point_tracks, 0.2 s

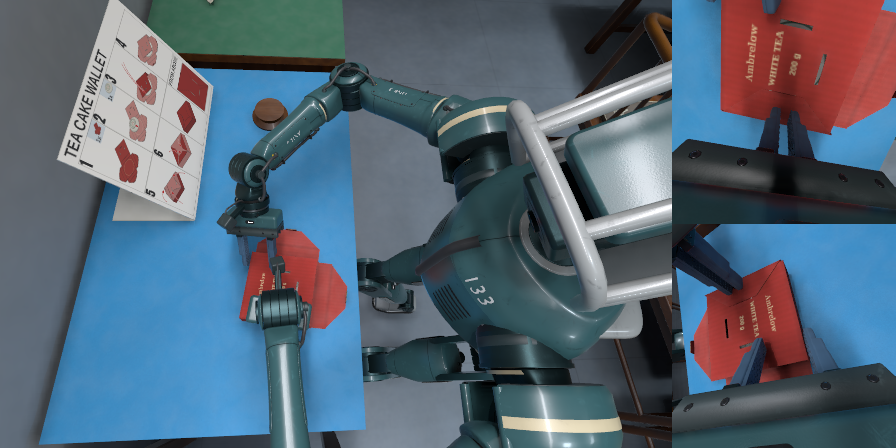R -171 81 772, 0 90 44, -99 -8 15, 50. L -118 192 727, -15 29 94, 98 17 11, 11. Base. Camera 798, 7 -39 -92
0: (252.6, 210.3, 0.719)
1: (273.3, 261.0, 0.767)
2: (243.3, 258.1, 0.777)
10: (278.5, 311.6, 0.614)
11: (285.9, 315.7, 0.729)
12: (271.0, 313.5, 0.726)
base: (0.000, 0.000, 0.000)

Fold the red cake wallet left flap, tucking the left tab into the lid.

0: (252.5, 210.5, 0.719)
1: (273.2, 261.1, 0.767)
2: (243.3, 258.2, 0.778)
10: (276.3, 325.8, 0.610)
11: (285.8, 317.5, 0.729)
12: (270.8, 315.3, 0.726)
